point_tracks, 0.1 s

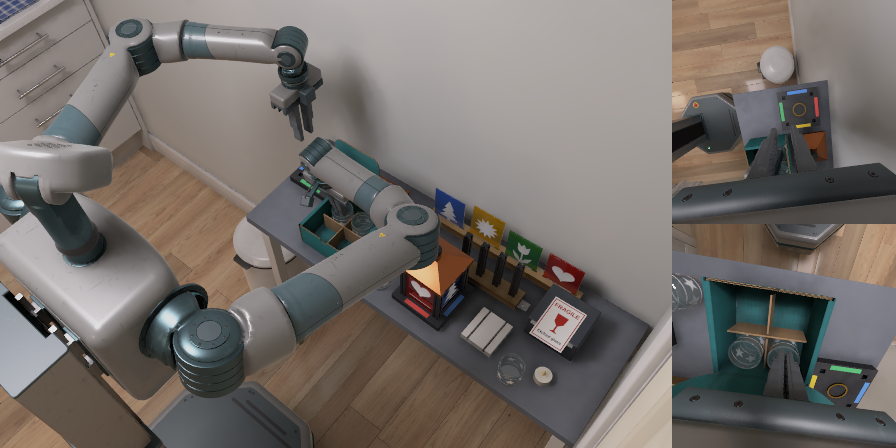R 15 -36 1681, 21 43 88, -76 -49 42, 3. L -80 -228 1617, 8 58 81, 64 -65 40, 24. Base. Camera 1405, -7 -58 -81
0: (331.1, 186.3, 1.575)
1: (344.5, 211.0, 1.676)
2: (337.5, 206.6, 1.686)
10: (296.7, 94.4, 1.519)
11: (308.5, 125.1, 1.625)
12: (296.7, 135.7, 1.608)
base: (0.000, 0.000, 0.000)

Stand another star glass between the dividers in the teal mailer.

0: (331.1, 180.4, 1.537)
1: (345.6, 206.9, 1.636)
2: (338.0, 201.4, 1.648)
10: (296.6, 94.4, 1.519)
11: (308.4, 125.1, 1.625)
12: (296.6, 135.6, 1.607)
